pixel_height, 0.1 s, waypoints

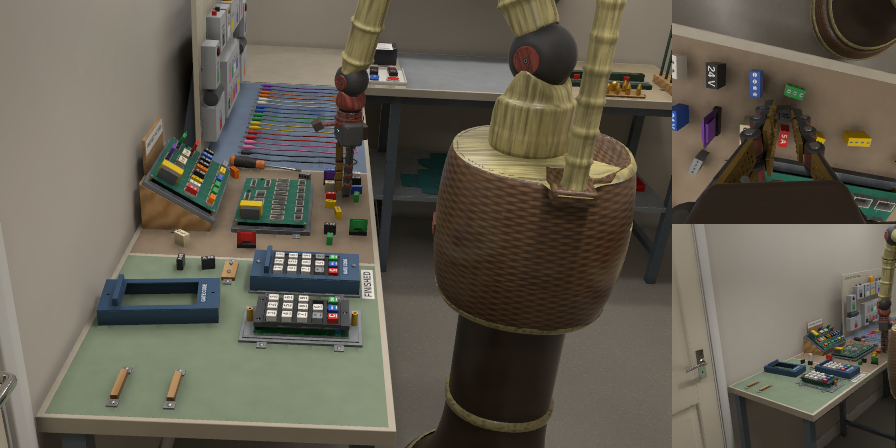R 60 757 1752, -1 100 1, 24 1 -97, 17. Base. Camera 797, 2 44 90, 100 -5 0

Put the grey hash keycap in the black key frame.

R345171081499500499490 B500500500
